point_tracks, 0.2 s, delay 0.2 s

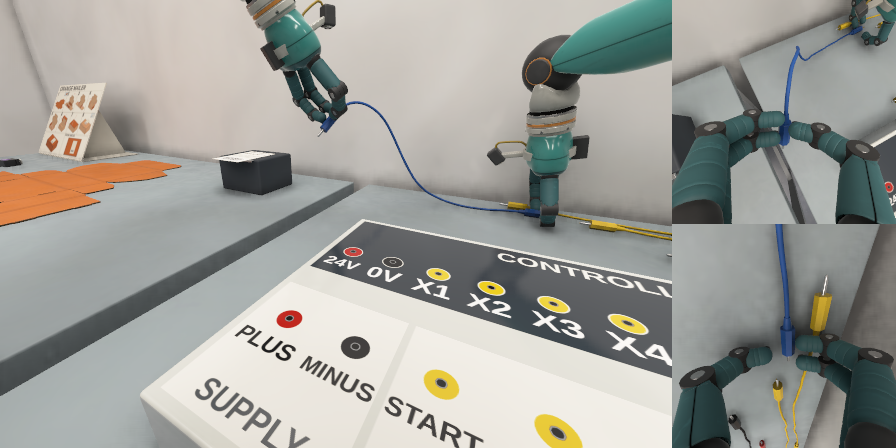R 356 -10 486, 25 88 41, 46 -48 75, 22, tips 0 -20 129, 12 19 130, -12 19 130. L -5 -169 455, 47 67 58, 52 32 -79, 5, tips 0 13 131, 12 -8 132, -12 -11 131. Base. Head 0 23. Camera 983, 0 -92 -39
0: (547.5, 147.7, 0.437)
1: (544.5, 222.9, 0.470)
2: (542.4, 211.3, 0.502)
3: (0.000, -0.020, 0.129)
4: (0.012, 0.019, 0.130)
5: (-0.012, 0.019, 0.130)
10: (289.4, 39.0, 0.386)
11: (335.9, 117.3, 0.445)
12: (327.7, 117.0, 0.465)
13: (0.000, 0.013, 0.131)
14: (0.012, -0.008, 0.132)
15: (-0.012, -0.011, 0.131)
base: (0.000, 0.000, 0.000)
head: (0.001, 0.401)

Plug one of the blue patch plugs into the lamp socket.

0: (539.5, 148.0, 0.441)
1: (537.2, 222.6, 0.474)
2: (535.5, 210.8, 0.507)
3: (0.000, -0.021, 0.130)
10: (289.5, 39.0, 0.386)
11: (335.0, 117.2, 0.447)
12: (328.5, 116.9, 0.463)
13: (0.000, -0.006, 0.115)
14: (0.012, 0.005, 0.124)
15: (-0.012, 0.007, 0.120)
